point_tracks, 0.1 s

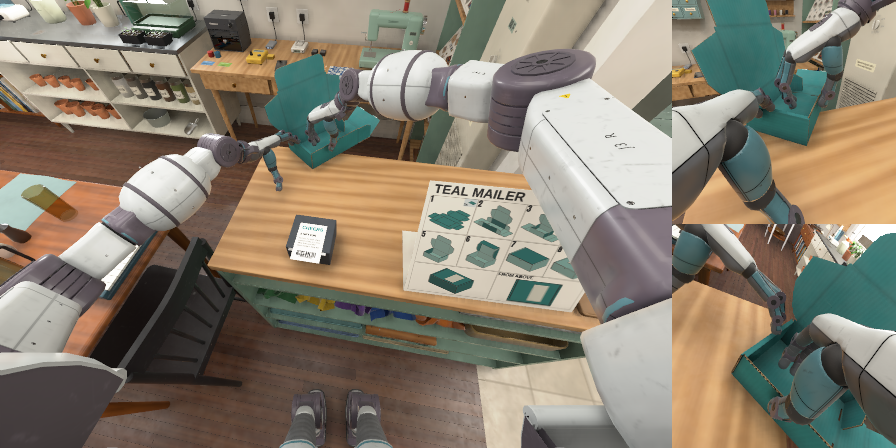R -48 -296 898, 0 57 82, -86 -42 29, 47, tips 22 23 153, 30 91 155, 6 91 154. L -158 -201 860, 53 46 71, -18 88 -43, 119, tips 21 44 130, 33 -159 131, 4 -162 131. Base. Head 0 56. Camera 647, 0 -56 -83
0: (320.3, 110.9, 0.799)
1: (329.7, 144.9, 0.888)
2: (314.2, 139.0, 0.907)
3: (0.022, 0.023, 0.153)
4: (0.030, 0.091, 0.155)
5: (0.006, 0.091, 0.154)
10: (264.5, 141.6, 0.774)
11: (284.3, 181.6, 0.830)
12: (294.8, 150.5, 0.890)
13: (0.021, 0.044, 0.130)
14: (0.033, -0.159, 0.131)
15: (0.004, -0.162, 0.131)
base: (0.000, 0.000, 0.000)
head: (0.000, 0.977)

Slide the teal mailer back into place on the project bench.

0: (320.4, 115.4, 0.813)
1: (329.1, 148.1, 0.904)
2: (314.8, 142.6, 0.921)
3: (0.021, 0.026, 0.153)
4: (0.030, 0.087, 0.155)
5: (0.006, 0.087, 0.154)
10: (266.2, 143.6, 0.784)
11: (284.7, 183.7, 0.833)
12: (296.0, 154.0, 0.900)
13: (0.021, 0.044, 0.131)
14: (0.022, -0.141, 0.140)
15: (0.010, -0.165, 0.131)
head: (0.000, 0.976)
